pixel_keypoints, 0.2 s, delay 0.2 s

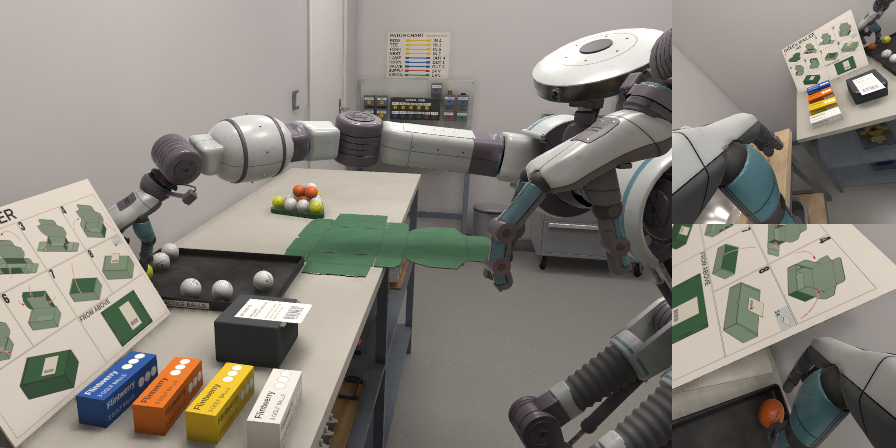R -438 88 1223, -12 88 47, -88 12 -46, 31, tips 22 23 154, 22 93 155, 9 54 93. L 241 43 638, -1 96 28, 98 -4 17, 119, tips 21 14 152, 30 -130 154, 6 -130 154. Base. Camera 494, 1 -96 -28

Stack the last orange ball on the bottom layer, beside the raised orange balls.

R284481526302560508275567505t500500500i500500500m500500500 L734394500 B500500500
